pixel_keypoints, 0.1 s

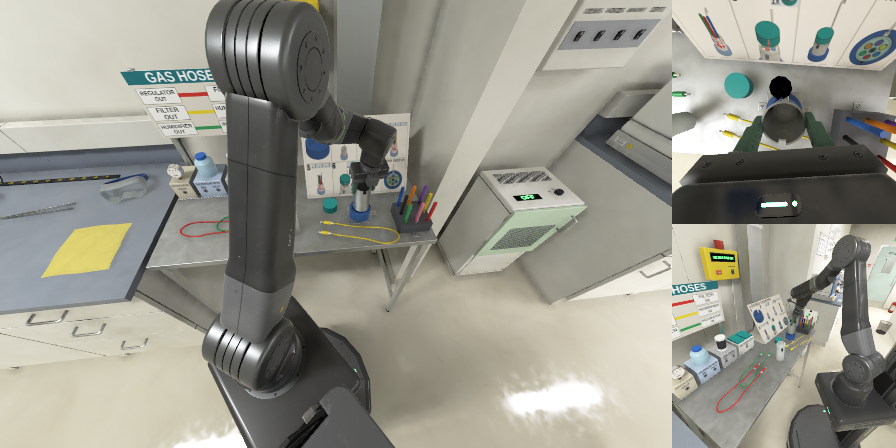R 93 -122 771, -6 42 91, 96 -21 16, 58. Base. Camera 664, 0 -63 -78

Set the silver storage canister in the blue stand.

R532412503516449503535444501 B500500500
